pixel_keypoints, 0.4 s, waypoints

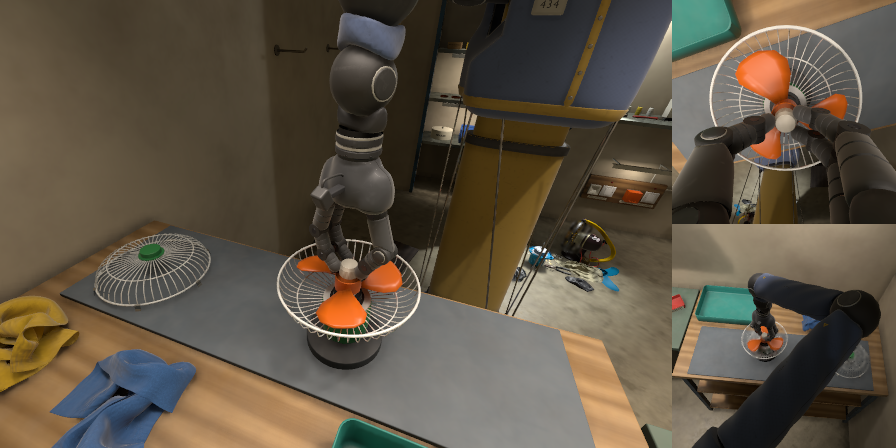R 24 60 494, -3 85 52, -76 -36 54, 20, tips 0 -22 177, 15 20 178, -15 20 178. Base. Camera 490, 4 -86 -51

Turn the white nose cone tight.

R517453496513563497511548497t500518493i500488496m500489496 B500500500
